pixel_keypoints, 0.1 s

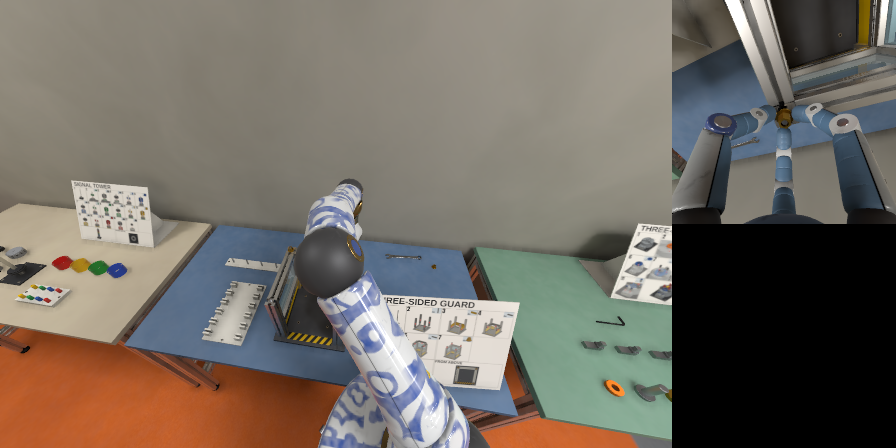R 36 101 772, 0 74 67, -57 -55 61, 21, tips 0 -19 147, 16 9 147, -16 9 147. Base. Camera 852, 0 -74 -67

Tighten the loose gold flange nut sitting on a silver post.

R512503500514544510506540490t500501500i500501500m500500500 B500500500
